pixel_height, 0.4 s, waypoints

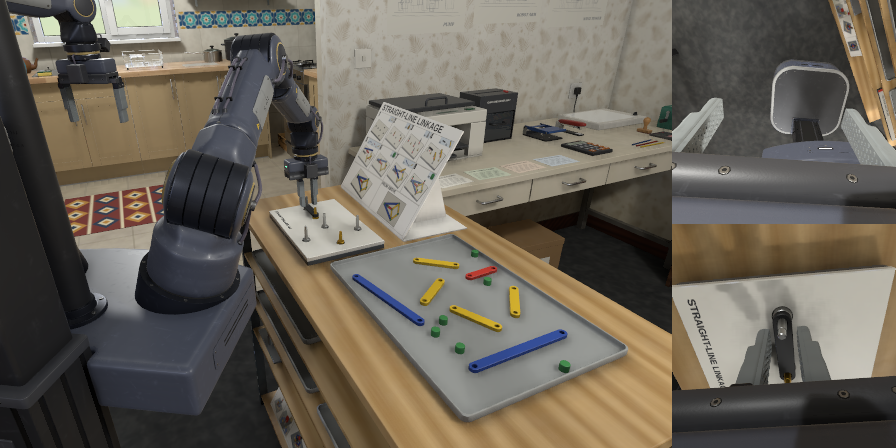R -86 482 1180, 2 100 -5, 91 1 41, 23. L -534 209 1033, 0 100 0, 99 0 -14, 110. Base. Camera 536, -1 42 91, 100 2 0

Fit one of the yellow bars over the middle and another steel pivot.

R313190093500500500504 L098115327500500500500 B500500500
